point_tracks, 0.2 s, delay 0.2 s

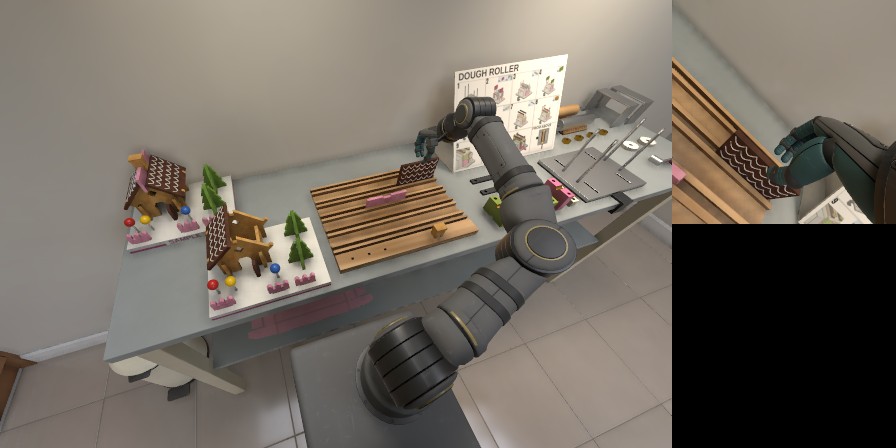R 251 -196 779, 0 62 79, -30 -75 59, 16, tips 12 25 105, 18 54 105, 3 53 105. Base. Head -18 52. Camera 1469, 0 -62 -79
0: (433.5, 117.2, 0.685)
1: (424.6, 159.4, 0.768)
2: (418.4, 151.9, 0.790)
3: (0.012, 0.025, 0.105)
4: (0.018, 0.054, 0.105)
5: (0.003, 0.053, 0.105)
base: (0.000, 0.000, 0.000)
head: (-0.314, 0.907)

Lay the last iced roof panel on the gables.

0: (430.5, 123.5, 0.697)
1: (421.2, 163.2, 0.784)
2: (416.9, 157.9, 0.799)
3: (0.012, 0.031, 0.105)
4: (0.018, 0.049, 0.105)
5: (0.003, 0.048, 0.105)
